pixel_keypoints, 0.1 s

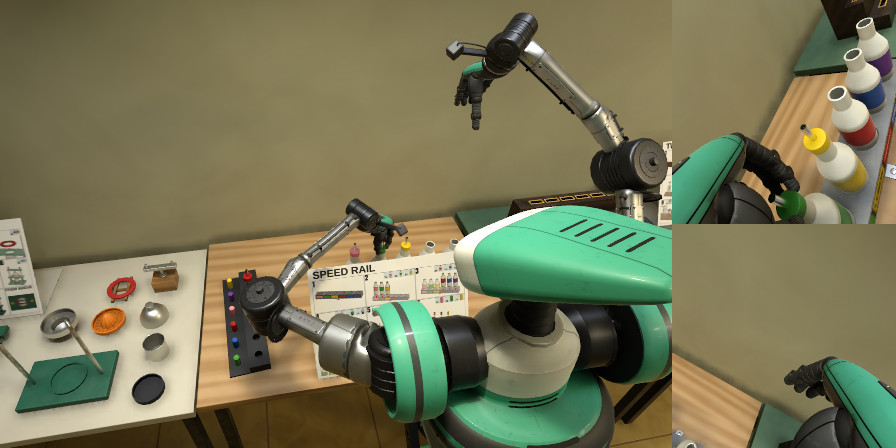R 297 -253 959, 1 75 66, -8 -66 75, 96, tips 15 -12 123, 21 106 124, 4 106 125, -13 107 122, -28 104 102. L 133 66 1234, 2 76 66, -50 57 -65, 19, tips 15 -27 124, 25 -60 125, 6 -63 124, -10 -43 56, -22 -42 51. Base. Camera 1049, 0 -75 -66

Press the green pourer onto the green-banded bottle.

R640252502638350502622315502 L546485501542536504546528496t504473490i497514495m500510497r500500500l501501501 B500500500
